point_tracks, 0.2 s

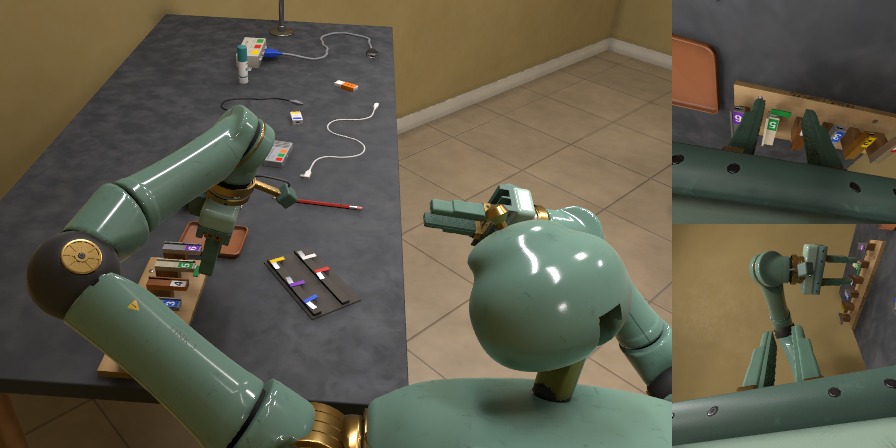R 138 -14 905, -97 -15 -17, -22 61 76, 18. L -189 49 984, -30 77 57, -7 57 -82, 40. Camera 685, 4 -82 -57
0: (515.3, 225.6, 0.925)
1: (439.6, 204.3, 0.890)
2: (430.3, 221.4, 0.919)
10: (225.9, 192.3, 0.916)
11: (205.1, 268.2, 0.960)
12: (214.2, 243.7, 1.009)

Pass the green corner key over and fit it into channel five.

0: (515.4, 225.6, 0.925)
1: (439.7, 204.3, 0.890)
2: (430.3, 221.4, 0.919)
10: (237.7, 173.8, 0.898)
11: (215.9, 252.1, 0.941)
12: (224.7, 228.0, 0.990)
